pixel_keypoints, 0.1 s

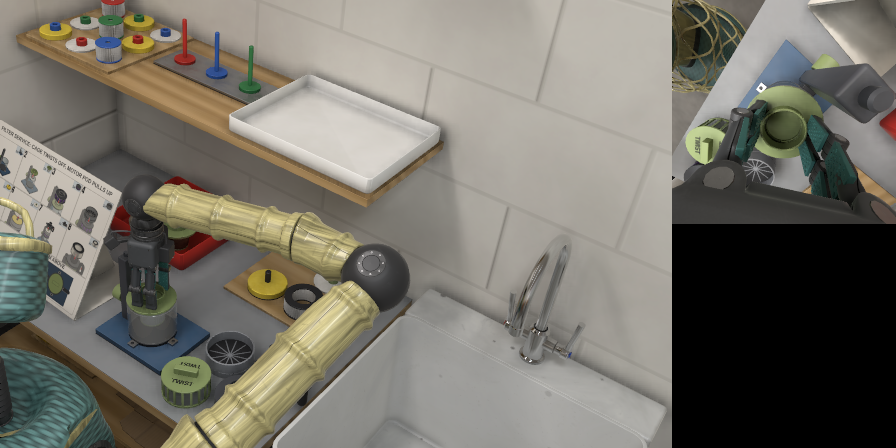R -380 137 1694, -9 81 58, 21 -55 81, 54. Base. Camera 1261, 10 -81 -58

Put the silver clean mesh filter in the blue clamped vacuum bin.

R313532502309616504322586500 B500500500
